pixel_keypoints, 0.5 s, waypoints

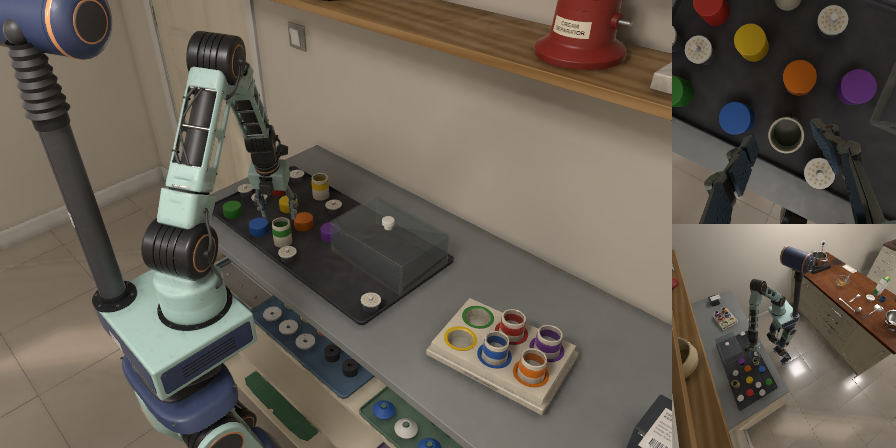R -161 -37 1671, 9 61 79, 99 6 -16, 71. Base. Camera 1865, -5 -81 -59

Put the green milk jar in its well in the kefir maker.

R437463520429502519460505519 B500500500
